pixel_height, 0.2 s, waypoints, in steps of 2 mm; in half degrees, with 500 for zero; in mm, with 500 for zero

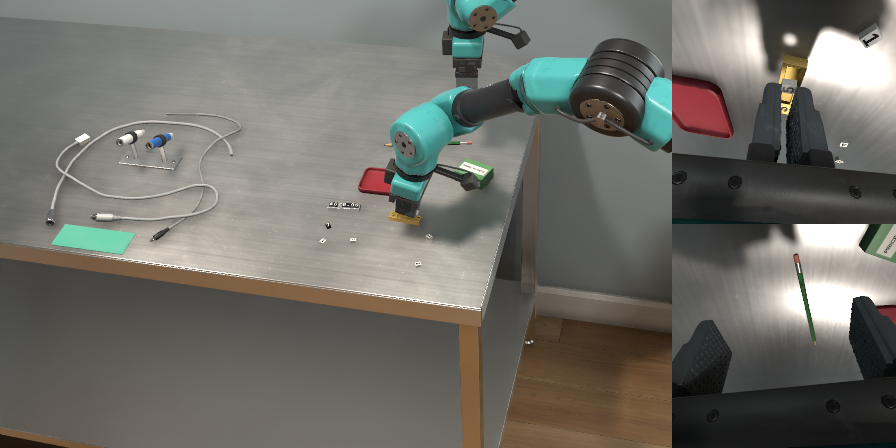R 140 1194 1805, 0 100 0, -16 0 -99, 94. L 4 1305 1570, -16 97 18, -37 11 -92, 9. Camera 2192, -6 65 76, 100 10 0

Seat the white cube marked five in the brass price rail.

L407205442499500501498
